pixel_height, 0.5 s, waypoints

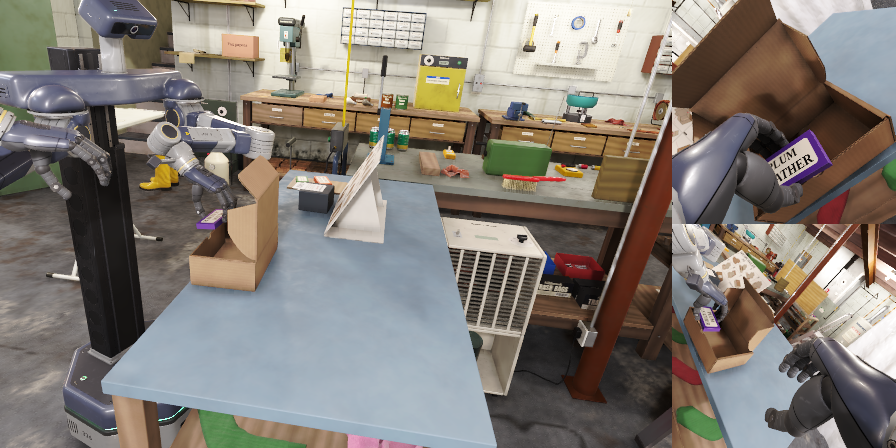R -432 265 744, 30 94 17, 81 -35 47, 50, tips 15 14 124, 21 79 125, 4 80 125, -13 80 121, -27 82 109. L -291 449 1074, 14 99 -3, -97 14 21, 47, tips 15 -16 124, 21 -77 126, 4 -78 125, -12 -78 122, -28 -74 110. Base. Camera 575, 3 38 92, 100 -7 0

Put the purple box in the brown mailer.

R083183309500500500501t500500500i500500500m500500500r500500500l500499500 L230233089502489513486t501486498i500509499m500503500r500502500l500500500 B500500500
